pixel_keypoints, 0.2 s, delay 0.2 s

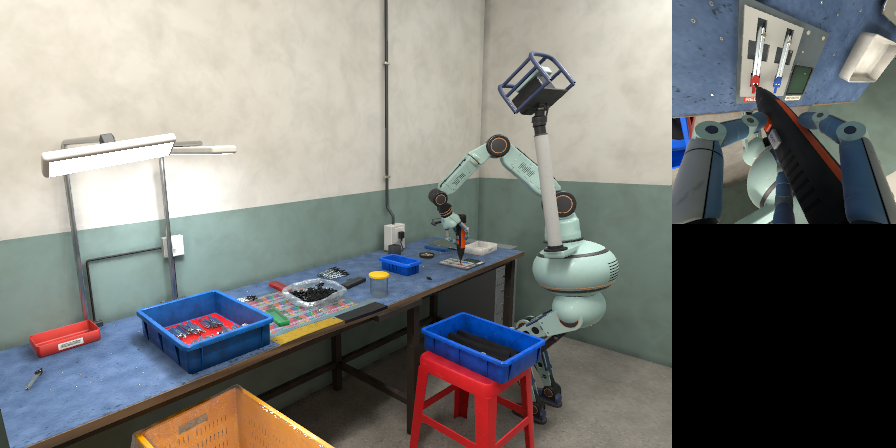R 610 69 2147, 51 78 37, 75 -61 25, 42, tips 0 -30 146, 25 13 146, -25 14 147. Base. Camera 622, -3 -98 -18

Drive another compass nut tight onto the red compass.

R616486521623518521629510519t500499500i491500497m510498497 B500500500
